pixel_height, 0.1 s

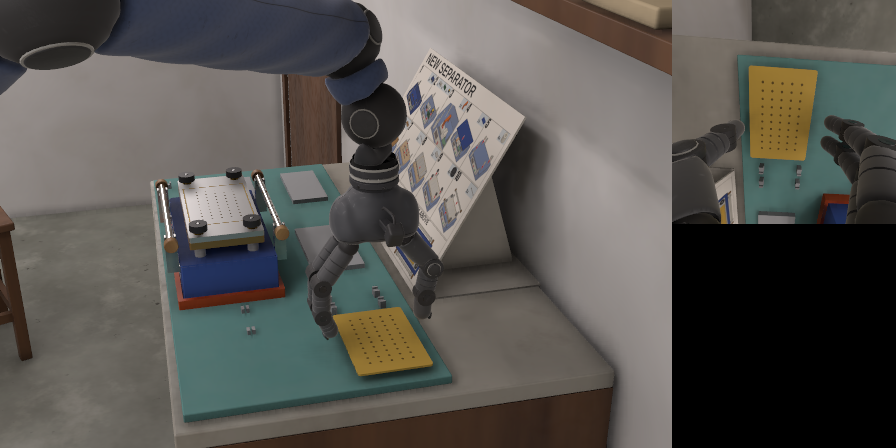R 38 588 1043, 0 100 1, -98 0 -22, 104, tips 0 -64 177, 15 62 178, -15 62 178. Base. Camera 650, -1 41 91, 100 2 0

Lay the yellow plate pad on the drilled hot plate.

R378320049499500500501t500500500i500500500m500500500
